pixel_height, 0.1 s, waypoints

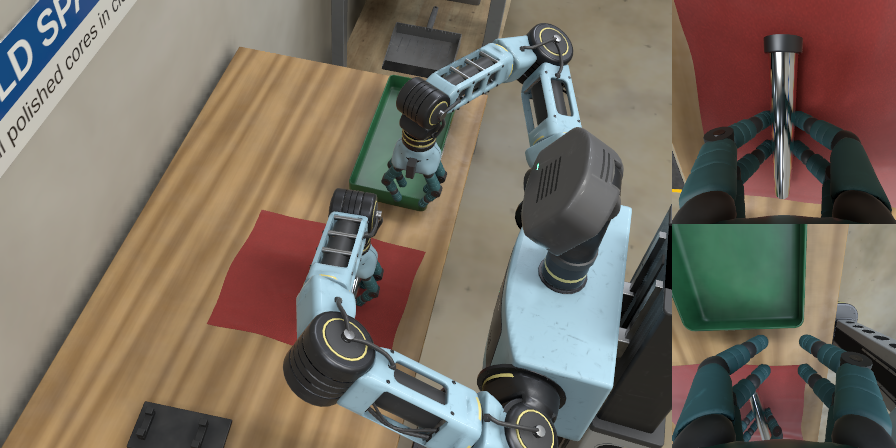R 142 1073 924, 0 100 0, 95 0 -31, 31, tips 19 -24 131, 19 24 131, -19 24 131, -19 -24 131. L 27 1135 745, 0 100 0, -98 1 21, 16, tips 19 15 131, 19 -17 131, -19 -17 131, -19 15 131. Base. Camera 1156, 0 79 62, 100 0 0

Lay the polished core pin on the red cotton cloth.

R412190083500501500500t500500500i500500500m500500500r500500500 L351290018500500500486t500478490i500535480m500534480r500469482 B500500500
